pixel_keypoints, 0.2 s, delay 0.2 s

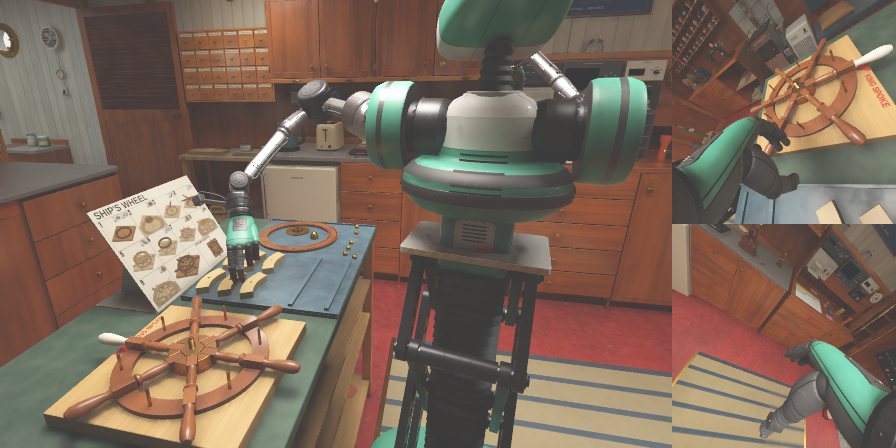R 551 -388 1315, 2 94 33, 43 -31 85, 96, tips 15 -12 123, 21 106 124, 4 106 125, -13 107 122, -28 104 102. L -237 120 979, 3 95 32, -17 -31 93, 43, tips 15 -18 124, 24 -76 126, 6 -75 125, -10 -40 66, -21 -39 60. Base. Camera 558, -2 -94 -34

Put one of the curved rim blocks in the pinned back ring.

R669266499 L397490578408547574392562576t500500500i500500500m500500500r500501499l500500500 B500500500
